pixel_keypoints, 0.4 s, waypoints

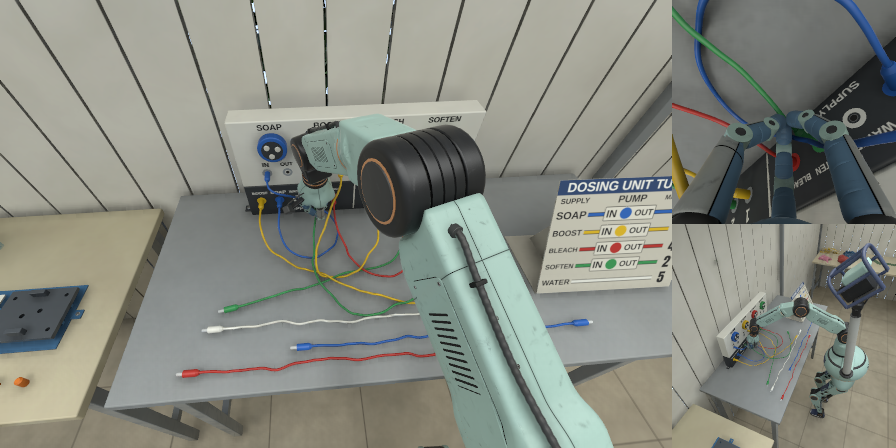R -51 -33 842, -2 48 88, -27 -85 46, 0, tips 0 -6 147, 11 5 148, -5 3 148. Base. Head -6 49. Camera 676, 0 -66 -75

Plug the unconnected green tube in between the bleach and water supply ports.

R479447490482491489480479494t500515492i480490488m517490488 B500500500
